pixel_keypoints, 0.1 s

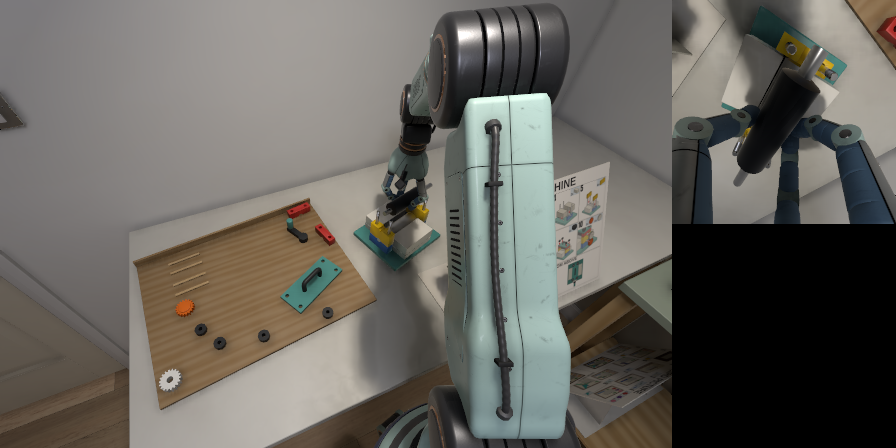R 166 -66 834, 0 67 74, -63 -58 52, 21, tips 0 -34 146, 9 9 143, -2 9 145. Base. Head -39 48. Camera 722, 0 -67 -74

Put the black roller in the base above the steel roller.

R571402499568463505560455496t500524491i482486486m519481481 B500500500 E501500
